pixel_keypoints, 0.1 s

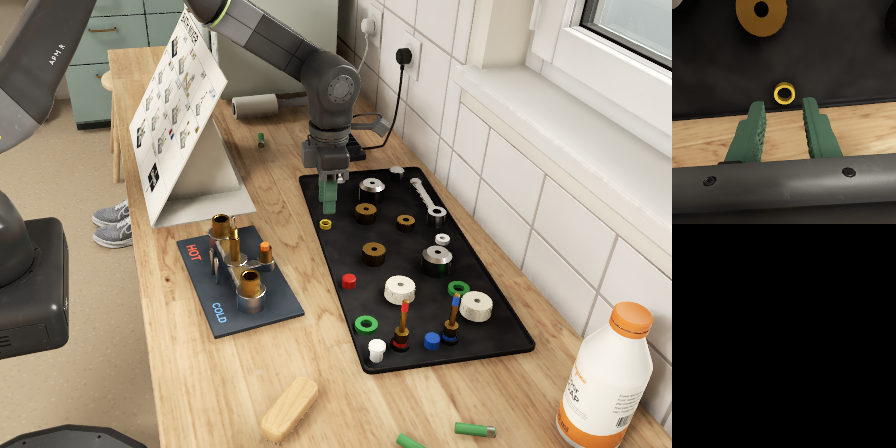R -16 -41 1147, -4 83 56, 20 56 -80, 31. Base. Camera 670, 4 -83 -56

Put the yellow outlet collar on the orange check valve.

R491388508 B500500500
